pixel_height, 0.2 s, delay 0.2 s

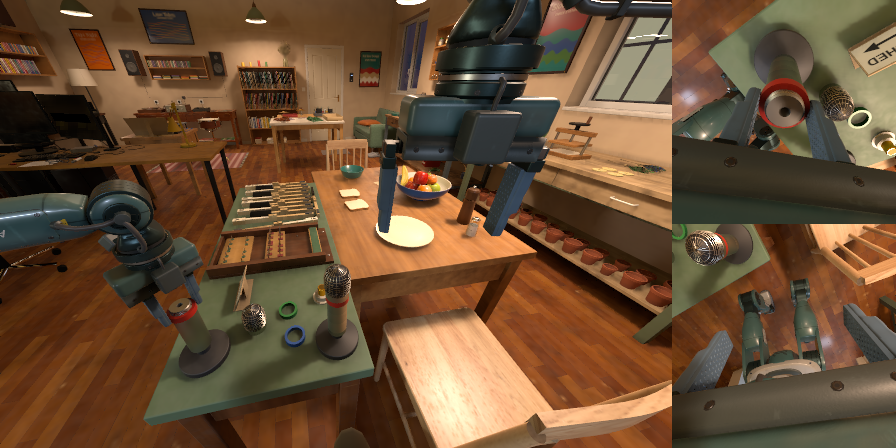R 115 129 213, 0 100 0, 100 0 -6, 110. L -285 348 268, 1 100 0, 55 -1 84, 46. Base. Camera 505, 0 53 85, 100 0 0

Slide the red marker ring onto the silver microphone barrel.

L181308153500500500490 B500500500
